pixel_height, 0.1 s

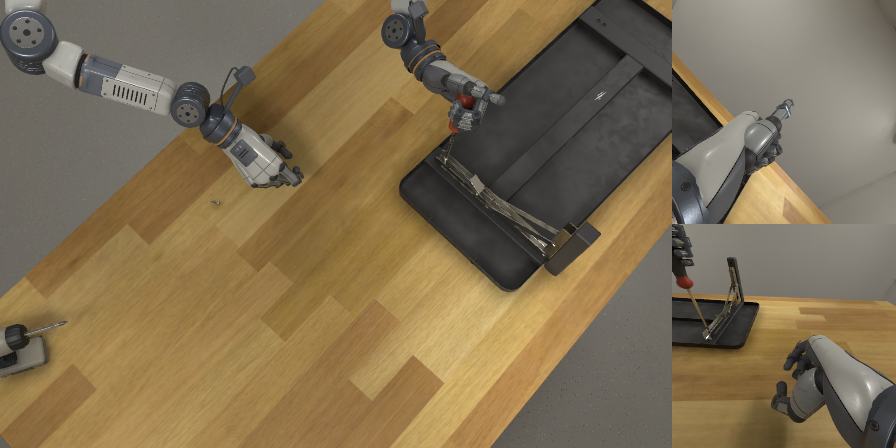R -111 1104 503, 52 83 21, 47 -7 -88, 9, tips 18 30 106, 18 64 108, 6 43 74, -10 40 66, -22 39 59. L 171 942 473, -9 3 -100, -100 1 9, 0, tips 66 -95 80, 22 -36 65, 5 -33 66, -12 -32 66, -28 -38 70. Camera 1205, -3 94 33, 100 3 0

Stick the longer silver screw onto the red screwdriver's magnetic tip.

R294164101500500500501t500500500i500500500m500500499r500500500l500500500 L458136262499512500500t498499500i500497494m500496493r501499496l500499499
